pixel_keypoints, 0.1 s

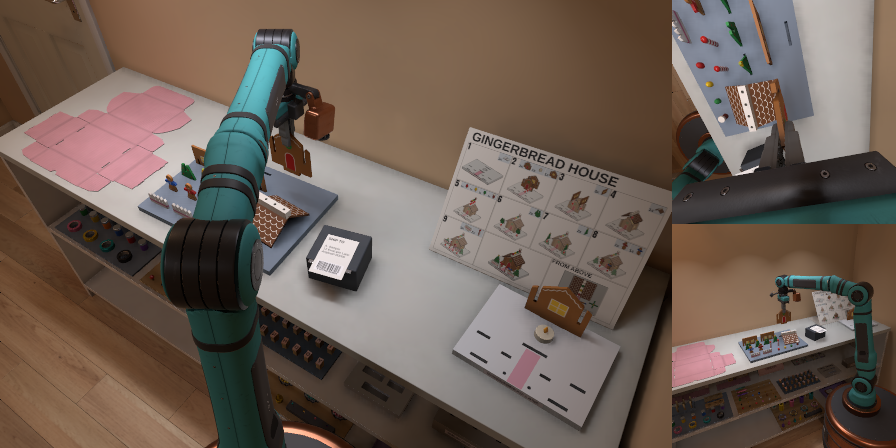R -112 -199 1231, 4 69 72, 56 -61 56, 5. Camera 959, -5 -69 -72

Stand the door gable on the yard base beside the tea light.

R473326463475397467480390464
